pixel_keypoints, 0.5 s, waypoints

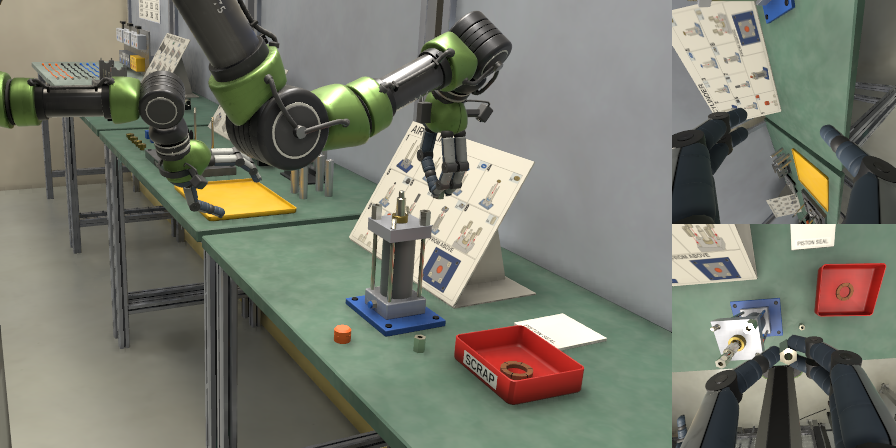R 163 -63 1263, -4 96 29, 45 28 -85, 6, tips 0 -11 145, 12 13 147, -12 12 146. L -185 -59 1441, 65 42 63, -67 70 23, 80, tips 0 49 145, 12 -48 147, -12 -48 147. Base. Camera 569, 4 -95 -30

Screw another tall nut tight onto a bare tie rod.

R582308566573413559583415569t500511496i500488496m500493497 L348405500380482501417419500t500500500i500500500m500500500 B500500500
